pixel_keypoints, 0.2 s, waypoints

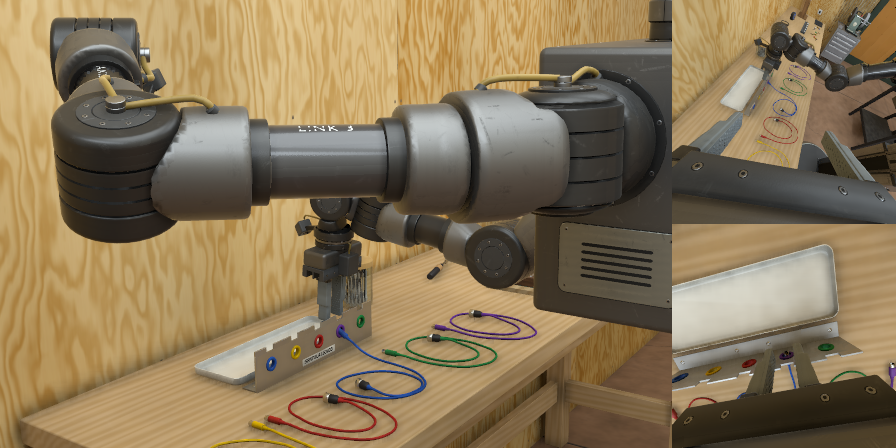R -9 153 1587, -4 96 28, 60 -20 78, 26. L -155 -43 1137, 46 42 78, 87 -5 -49, 110. Camera 570, -2 -98 -22

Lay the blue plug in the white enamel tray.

R498543501488644503502634500 L319379500
